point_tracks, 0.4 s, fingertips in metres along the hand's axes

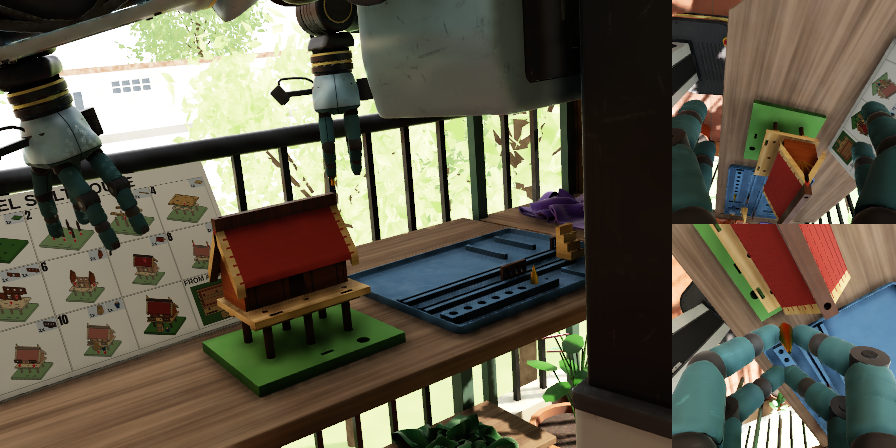R 11 -84 954, 11 97 22, -3 -22 97, 7, tips 19 -10 131, 19 13 130, -19 6 130, -19 -5 130. L -273 1 738, 24 90 37, -73 -8 68, 112, tips 19 66 131, 19 -66 131, -19 -66 131, -19 66 131. Base. Camera 398, -11 -97 -23
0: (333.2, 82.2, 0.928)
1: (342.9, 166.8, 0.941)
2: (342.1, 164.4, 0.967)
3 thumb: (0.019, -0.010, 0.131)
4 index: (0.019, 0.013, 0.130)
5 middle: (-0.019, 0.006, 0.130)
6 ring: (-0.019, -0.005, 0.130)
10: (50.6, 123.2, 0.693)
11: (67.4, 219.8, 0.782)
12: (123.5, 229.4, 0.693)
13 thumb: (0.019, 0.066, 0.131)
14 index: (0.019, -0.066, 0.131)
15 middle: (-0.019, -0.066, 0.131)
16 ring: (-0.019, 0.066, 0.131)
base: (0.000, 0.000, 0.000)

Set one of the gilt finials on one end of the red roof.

0: (238.2, 93.1, 0.887)
1: (249.0, 181.2, 0.904)
2: (250.2, 179.0, 0.923)
3 thumb: (0.019, 0.000, 0.126)
4 index: (0.019, -0.003, 0.124)
5 middle: (-0.019, -0.008, 0.123)
6 ring: (-0.019, 0.008, 0.123)
10: (49.9, 123.5, 0.692)
11: (67.0, 220.0, 0.781)
12: (123.0, 229.8, 0.693)
